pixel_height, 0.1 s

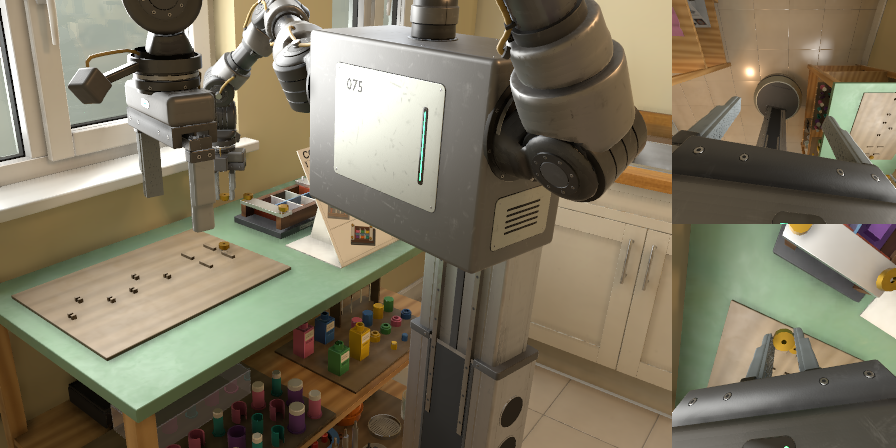R -275 570 1551, 0 100 0, 100 0 1, 27. L -163 241 632, 0 100 0, -62 0 79, 110. Base. Camera 693, 1 38 92, 100 -2 0

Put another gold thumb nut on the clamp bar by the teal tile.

R230195116500500500473 L175200452 B500500500
